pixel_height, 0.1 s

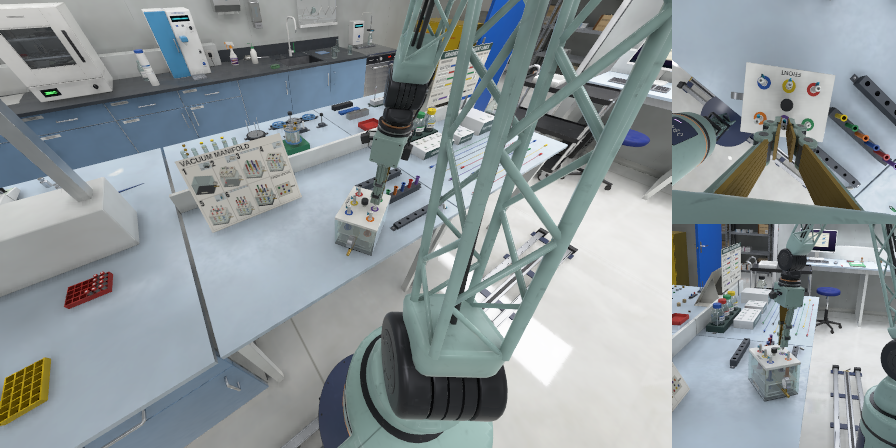R 142 513 593, -5 100 2, 40 0 92, 11. Base. Head -33 48. Camera 727, 0 74 67, 100 0 0

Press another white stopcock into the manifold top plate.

R376196214500500500489 B500500500
